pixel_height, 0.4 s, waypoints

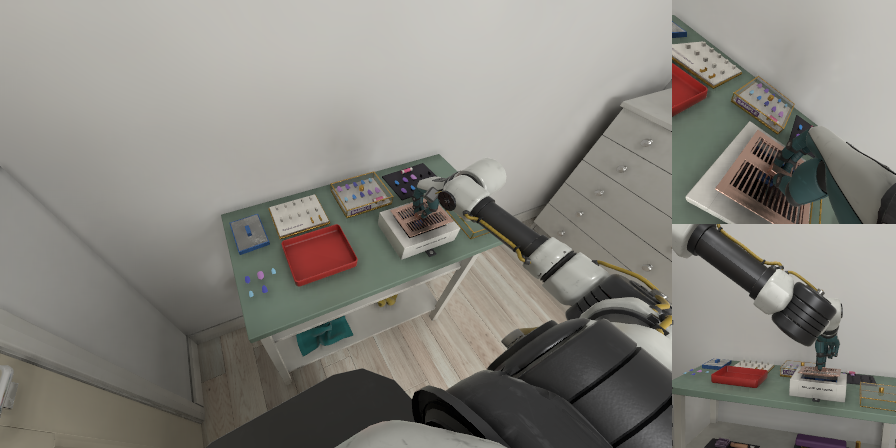R 238 598 547, -3 100 -1, -39 0 92, 5, tips 15 37 123, 24 57 126, 6 56 125, -10 41 57, -22 41 52. Base. Camera 691, 0 77 64, 100 0 0

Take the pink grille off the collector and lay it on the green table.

R414208108500529500495t509551460i493469482m498470480r499501499l500500500 B500500500
